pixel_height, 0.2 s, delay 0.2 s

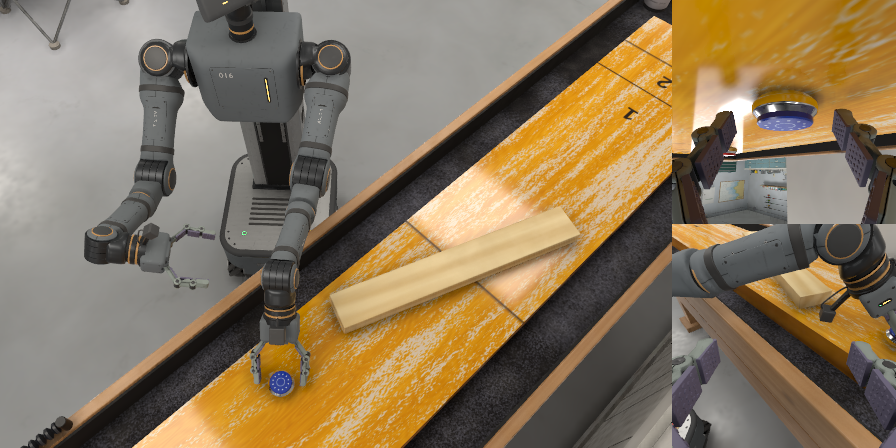R -291 1081 572, 96 27 -1, -1 0 -100, 106. L -142 1191 342, -3 72 -69, 100 0 -5, 85. Camera 1216, -2 85 52, 100 2 0

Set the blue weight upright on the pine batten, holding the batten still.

R211258135500500500500 L279378025500500500455
